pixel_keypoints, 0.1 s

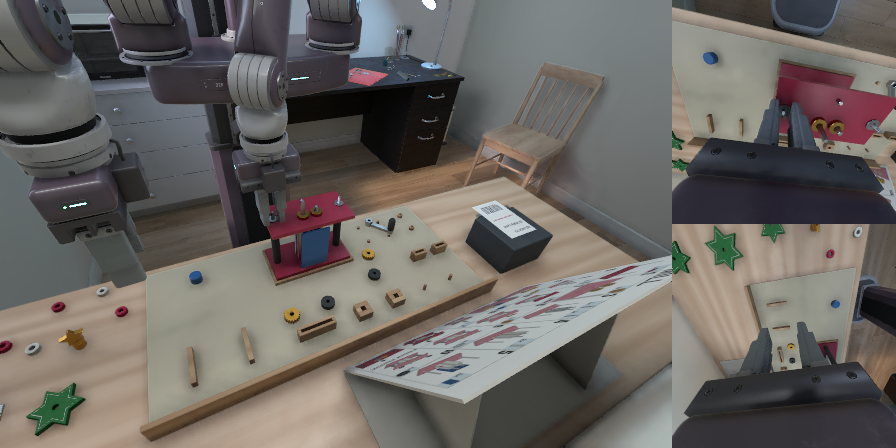R -229 38 340, -6 76 65, -46 -60 66, 37. L -113 -17 553, -5 76 65, 90 -24 36, 17. Base. Camera 497, 5 -76 -65

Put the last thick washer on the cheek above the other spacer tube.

R238406500 L430395502449480505423489498 B500500500
